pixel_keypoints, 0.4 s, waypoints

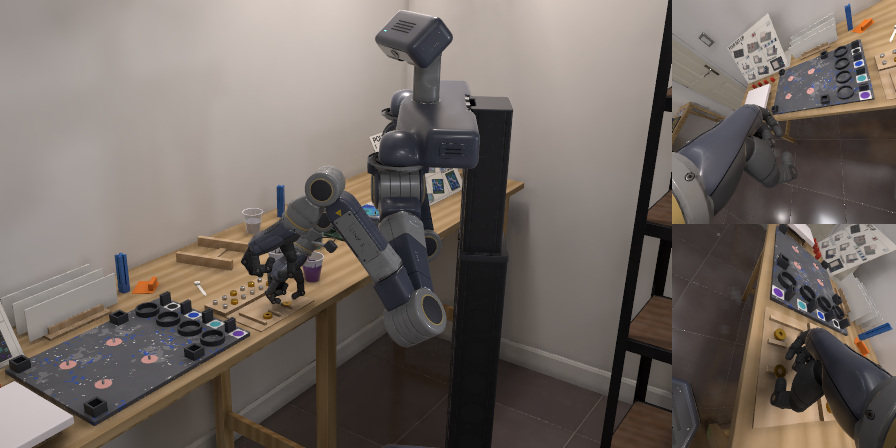R -130 204 1999, 0 93 36, -85 19 -49, 18, tips 17 24 106, 17 70 107, 6 44 74, -10 40 66, -22 39 60. L -131 111 1532, 0 93 37, 99 4 -11, 15, tips 17 -26 107, 17 -68 108, 6 -44 74, -10 -40 66, -21 -39 60. Base. Camera 934, 0 -93 -36

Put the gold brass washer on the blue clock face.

R448556502455618501444622502t500500500i500500500m500500499r500500500l501500500 L432498500445582500425580500t500500500m500500499r500500500l500500500 B500500500
